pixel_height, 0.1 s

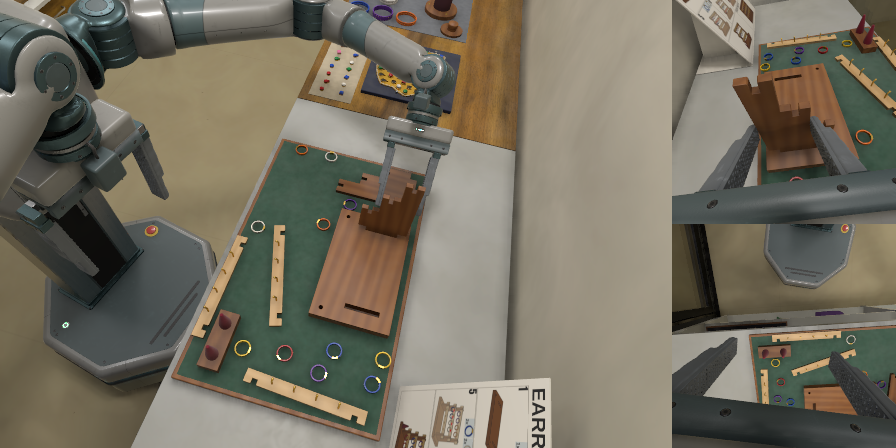R -251 508 307, 0 100 0, 46 0 89, 128. L 180 698 495, -19 65 -74, -97 0 26, 71. Base. Camera 828, 6 84 53, 100 -7 0

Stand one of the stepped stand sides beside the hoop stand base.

R123224319500500500500 L397205123500500500490 B500500500
